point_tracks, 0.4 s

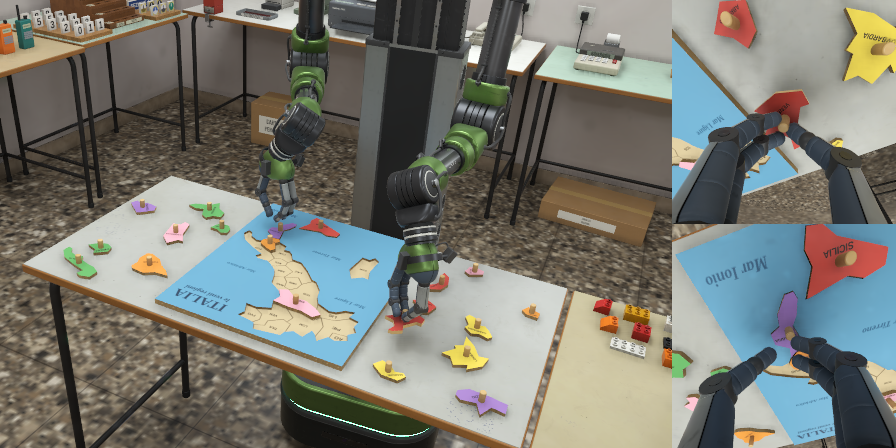R -143 -27 1588, -7 92 38, 80 27 -53, 15, tips 0 -17 146, 12 16 146, -12 16 146. L 128 163 1276, -19 86 48, 43 51 -74, 2, tips 0 11 146, 12 -11 147, -12 -5 146. Base. Camera 828, 6 -87 -49
0: (275.8, 162.2, 1.543)
1: (268.3, 209.4, 1.598)
2: (279.7, 213.4, 1.579)
3: (0.000, -0.017, 0.146)
4: (0.012, 0.016, 0.146)
5: (-0.012, 0.016, 0.146)
10: (418.9, 256.6, 1.219)
11: (406.1, 313.5, 1.268)
12: (400.1, 306.3, 1.285)
13: (0.000, 0.011, 0.146)
14: (0.012, -0.011, 0.147)
15: (-0.012, -0.005, 0.146)
base: (0.000, 0.000, 0.000)

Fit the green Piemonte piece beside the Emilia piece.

0: (243.8, 154.8, 1.545)
1: (238.3, 200.1, 1.608)
2: (249.1, 204.7, 1.590)
3: (0.000, -0.017, 0.145)
5: (-0.012, 0.015, 0.147)
10: (365.7, 242.0, 1.217)
11: (354.9, 298.1, 1.271)
12: (350.9, 291.4, 1.286)
13: (0.000, 0.008, 0.144)
14: (0.012, -0.006, 0.145)
15: (-0.012, -0.006, 0.146)
